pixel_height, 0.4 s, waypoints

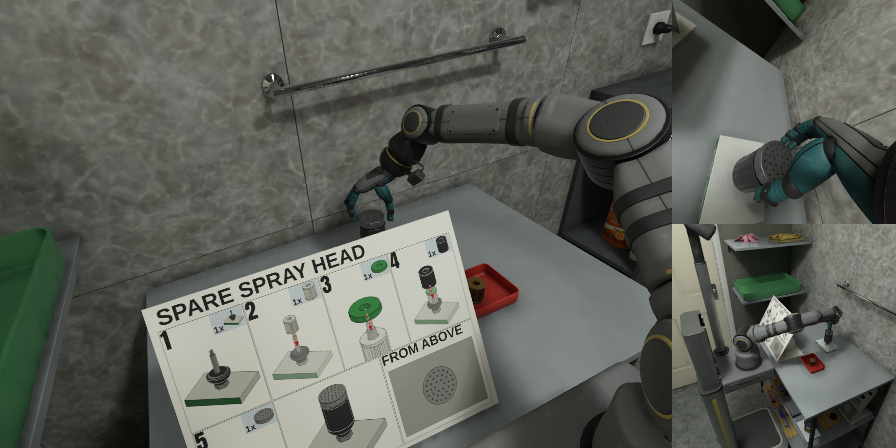R 28 444 689, 2 100 1, -97 2 23, 63, tips 13 1 105, 18 77 105, 3 77 106. Base. Camera 575, -6 55 83, 99 10 0

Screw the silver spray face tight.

R371215130498447502499t500500500i500500500m500500500 B500500500
